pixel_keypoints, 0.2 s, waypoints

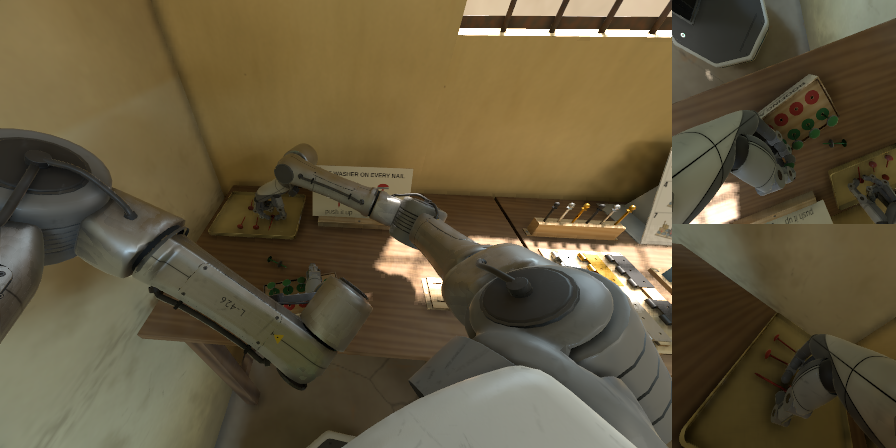R -204 -17 815, 0 74 67, -99 -7 8, 5, tips 17 35 122, 19 66 123, 7 47 80, -11 43 71. L -51 111 574, -21 -50 84, -5 -85 -52, 2, tips 17 -39 134, 26 -58 135, 7 -56 135, -11 -46 60. Base. Head -34 43. Camera 1387, 0 -73 -69

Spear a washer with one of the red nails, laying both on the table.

R430444501442491501432490502t500500500i500500500m500500500r500500499 L485634500476568503477574497t495480492i498510496m499509495r500501501 B500500500
